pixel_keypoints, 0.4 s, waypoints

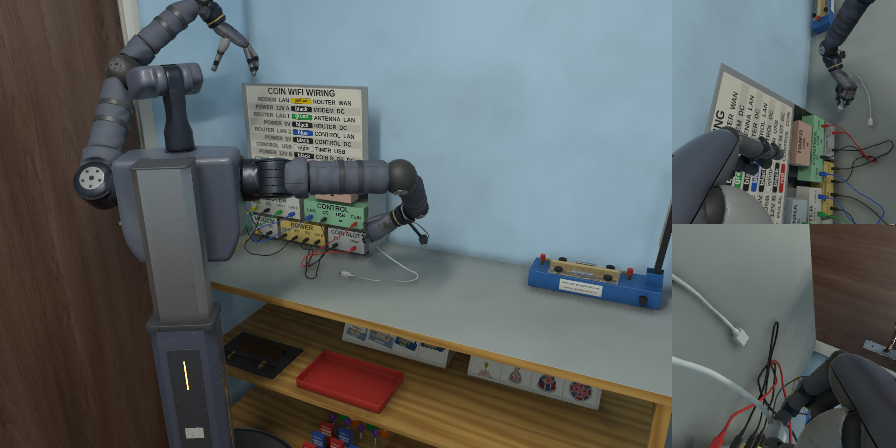R 110 46 1923, -36 22 91, -81 41 -42, 3, tips 15 35 124, 16 60 125, 7 45 63, -10 43 56, -22 42 51. L -308 -467 1712, -13 87 48, -98 -6 -18, 96, tips 15 12 123, 21 -106 124, 4 -106 125, -13 -107 122, -28 -104 102. Base. Camera 1599, -3 -94 -35

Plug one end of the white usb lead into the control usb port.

R531495510527500512522501516t503526489i505474488m500500500r500500500l500500500 L400208500379266500417272500t500500500i500500500m500500500 B500500500
